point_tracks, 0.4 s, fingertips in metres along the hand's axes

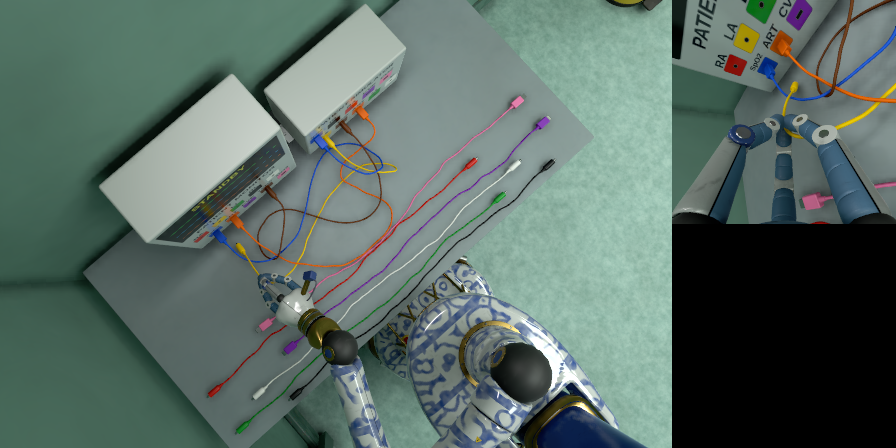R -164 131 1174, -68 -49 54, 39 37 84, 0, tips 0 -6 149, 5 4 149, -8 5 149. Base. Camera 1274, 0 -8 -100
0: (297.7, 310.1, 1.109)
1: (262.0, 278.6, 1.166)
2: (266.4, 281.1, 1.183)
3 thumb: (0.000, -0.006, 0.149)
4 index: (0.005, 0.004, 0.149)
5 middle: (-0.008, 0.005, 0.149)
base: (0.000, 0.000, 0.000)

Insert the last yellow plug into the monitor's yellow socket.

0: (300.9, 316.4, 1.075)
1: (258.8, 290.3, 1.127)
2: (263.7, 291.9, 1.144)
3 thumb: (0.000, 0.005, 0.143)
4 index: (-0.009, -0.005, 0.139)
5 middle: (0.006, -0.004, 0.141)
